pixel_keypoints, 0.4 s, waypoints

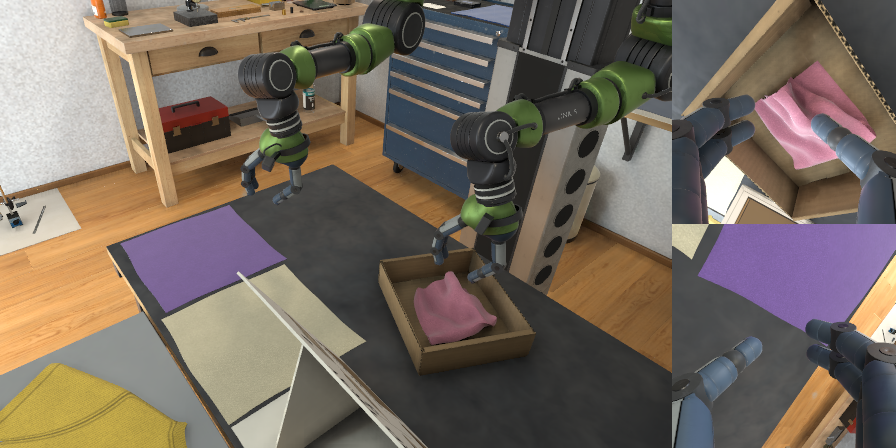R -138 -64 946, -39 68 62, -90 -43 -8, 35, tips 0 -27 146, 12 26 147, -12 26 147. L 214 71 834, -28 73 62, 79 54 -28, 45, tips 0 31 145, 12 -31 146, -12 -31 146. Base. Camera 617, 1 -82 -58

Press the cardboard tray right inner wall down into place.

R486407422479485437458463450t500500500i500500500m500500500 L660483496637573497614537508t500500500i500501500m500501500 B501499500
